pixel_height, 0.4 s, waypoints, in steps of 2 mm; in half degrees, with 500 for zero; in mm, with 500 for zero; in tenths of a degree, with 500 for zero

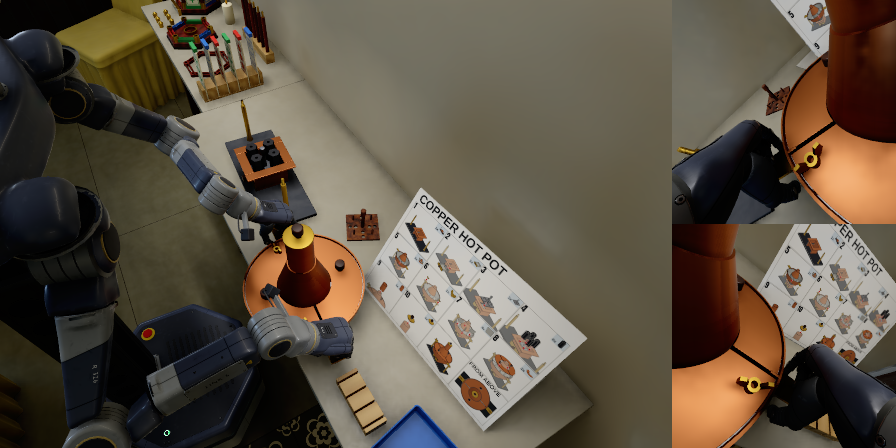R -13 907 376, 2 100 1, 91 -2 41, 31, tips 15 15 125, 15 79 126, 7 43 74, -10 40 66, -22 39 60. L -145 908 667, 2 100 1, -92 2 -40, 30, tips 15 -16 124, 15 -78 125, 7 -44 74, -10 -41 66, -21 -39 60. Base. Camera 1741, 0 79 62, 100 1 0

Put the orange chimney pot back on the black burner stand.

R331345417500500500491t500506500i500492500m500500500r500500500l501500500 L281237416500500500492t500495500i500508500m500500499r500500500l500500500 B500500500
